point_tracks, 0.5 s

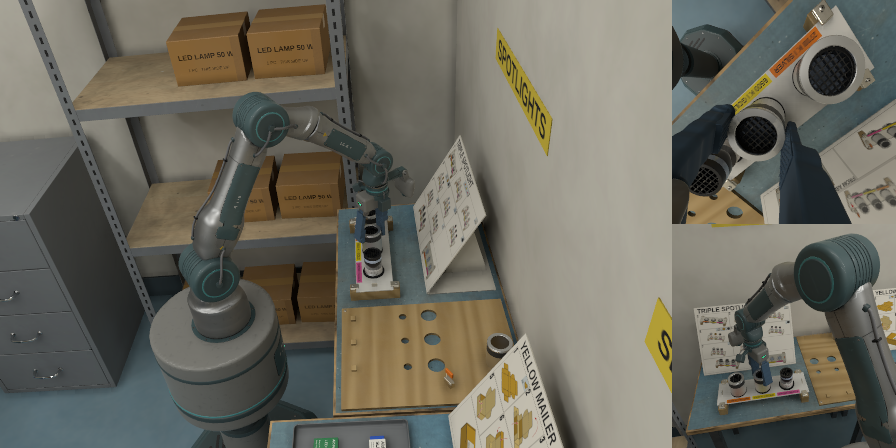R 128 19 1778, 9 79 61, 85 -38 37, 60. Base. Camera 1183, -10 -80 -60
0: (376.3, 196.6, 1.704)
1: (367.1, 234.7, 1.763)
2: (389.1, 224.4, 1.792)
base: (0.000, 0.000, 0.000)

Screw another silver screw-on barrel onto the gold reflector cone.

0: (378.2, 200.2, 1.690)
1: (367.7, 233.3, 1.769)
2: (392.7, 234.2, 1.754)
